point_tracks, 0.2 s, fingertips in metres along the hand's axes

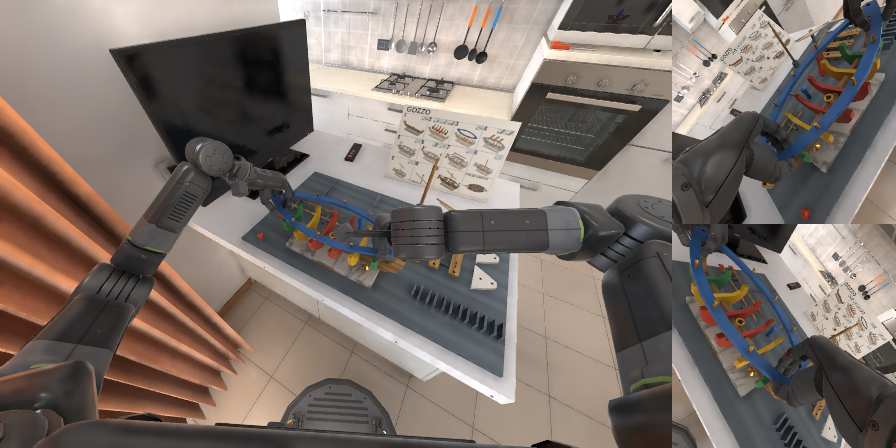R 104 62 525, 2 66 75, 4 -75 66, 11, tips 16 33 124, 24 59 126, 6 59 125, -10 43 56, -22 42 51. L -155 -44 626, 2 66 75, -83 44 -36, 12, tips 15 -33 124, 24 -60 125, 6 -60 125, -10 -43 56, -22 -42 51. Base. Head 3 47. Camera 1488, 0 -68 -73
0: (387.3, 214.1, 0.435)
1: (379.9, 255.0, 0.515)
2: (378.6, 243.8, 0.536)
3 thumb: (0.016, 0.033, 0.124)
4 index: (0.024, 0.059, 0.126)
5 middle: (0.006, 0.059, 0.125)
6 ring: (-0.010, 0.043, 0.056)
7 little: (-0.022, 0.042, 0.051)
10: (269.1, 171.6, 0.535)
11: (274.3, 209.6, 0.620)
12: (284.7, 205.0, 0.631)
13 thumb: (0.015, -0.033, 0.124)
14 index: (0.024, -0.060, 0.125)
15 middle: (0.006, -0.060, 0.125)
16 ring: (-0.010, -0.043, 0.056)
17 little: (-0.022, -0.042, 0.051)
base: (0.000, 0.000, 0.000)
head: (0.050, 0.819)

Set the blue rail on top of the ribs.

0: (387.5, 215.3, 0.435)
1: (379.8, 253.7, 0.520)
2: (379.0, 246.6, 0.533)
3 thumb: (0.016, 0.045, 0.121)
4 index: (0.023, 0.051, 0.123)
5 middle: (0.006, 0.055, 0.124)
10: (269.5, 172.3, 0.537)
11: (276.6, 209.3, 0.624)
12: (283.1, 206.3, 0.631)
13 thumb: (0.016, -0.045, 0.121)
14 index: (0.023, -0.054, 0.124)
15 middle: (0.006, -0.055, 0.123)
16 ring: (-0.011, -0.042, 0.057)
head: (0.048, 0.818)
